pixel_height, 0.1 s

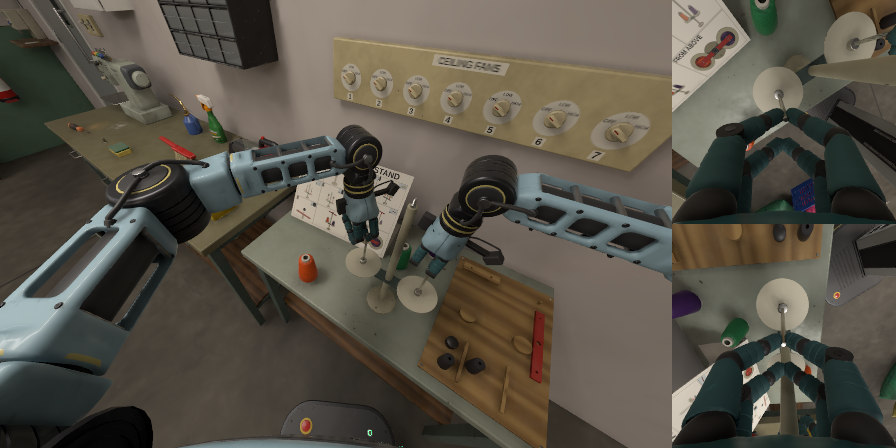R 191 415 267, -10 99 6, -63 -2 -78, 0, tips 18 -8 130, 19 8 130, -19 5 130, -19 -5 130. L 58 418 344, 9 99 -7, 35 -10 -93, 0, tips 19 9 131, 19 -7 131, -19 -6 130, -19 4 130. Base. Camera 673, 0 74 68, 100 0 0

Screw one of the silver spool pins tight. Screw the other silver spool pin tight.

R427260257493569504500t501516491i499477487m500479487r500521487 L359232254507570495500t500483491i500524486m500522487r500478486 B500500500
